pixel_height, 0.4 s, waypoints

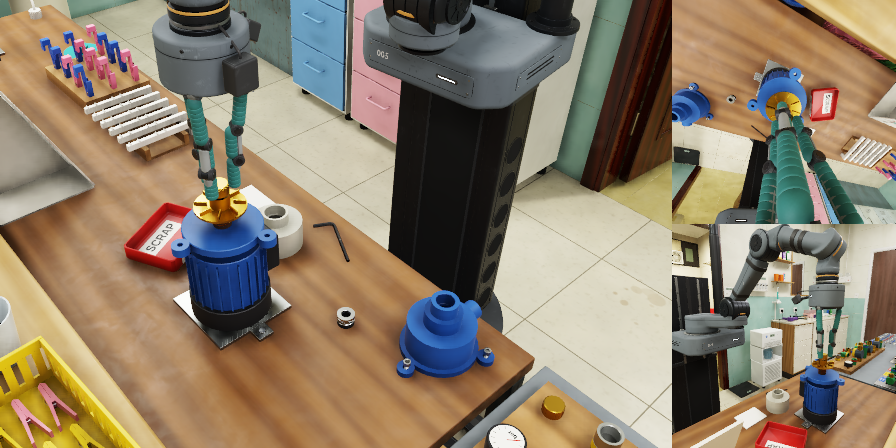R -139 511 695, -1 100 -2, -96 -1 -29, 24. Base. Camera 732, 1 64 77, 100 -1 0

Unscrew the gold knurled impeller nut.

R217178219502389500494 B500501500
